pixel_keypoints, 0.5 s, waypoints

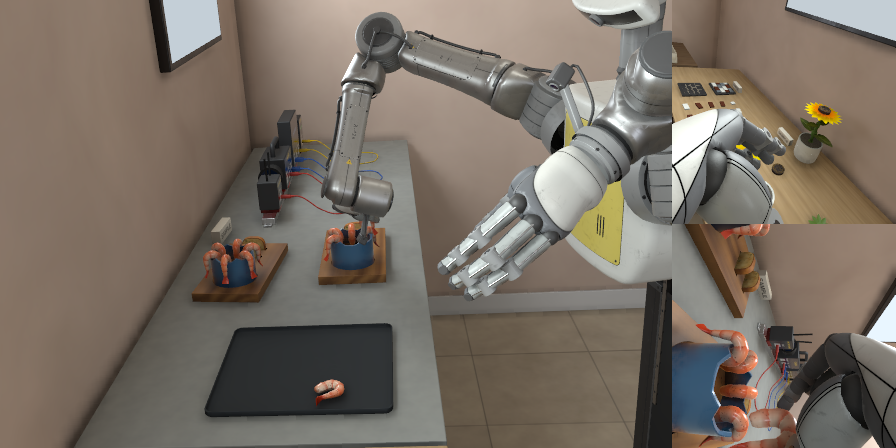R 64 -19 1743, 41 27 87, -82 -30 48, 24, tips 13 20 134, 16 72 136, 7 47 73, -11 44 65. L 141 23 781, -65 55 52, 37 -38 85, 104, tips 9 10 133, 25 -112 135, 6 -113 135, -11 -113 131. Camera 756, -7 -93 -36

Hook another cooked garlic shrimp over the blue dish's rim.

R507474503532499505521493501t499507499i500495499m500500501r500500501 L722434499
